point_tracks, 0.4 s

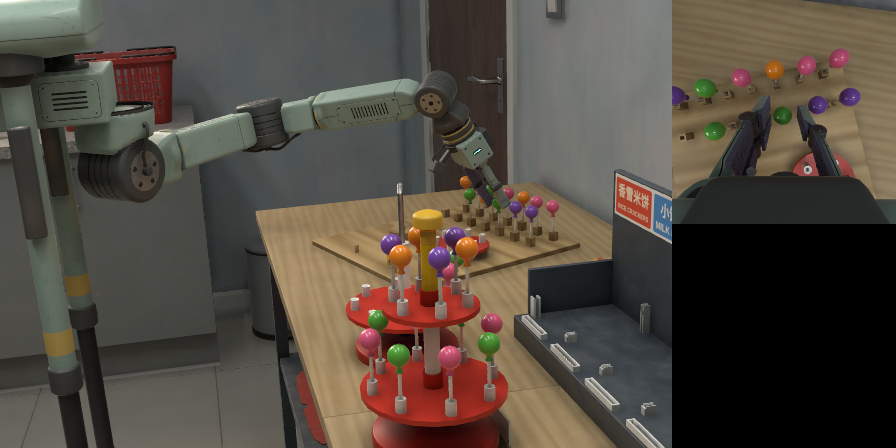R 316 -54 1733, 53 76 37, 29 25 -92, 34. Base. Camera 544, -6 -96 -28
0: (466.8, 146.8, 1.688)
1: (489.7, 192.4, 1.758)
2: (502.3, 198.5, 1.708)
base: (0.000, 0.000, 0.000)

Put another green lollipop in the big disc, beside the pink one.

0: (466.9, 150.3, 1.691)
1: (489.7, 195.6, 1.760)
2: (502.3, 201.9, 1.710)
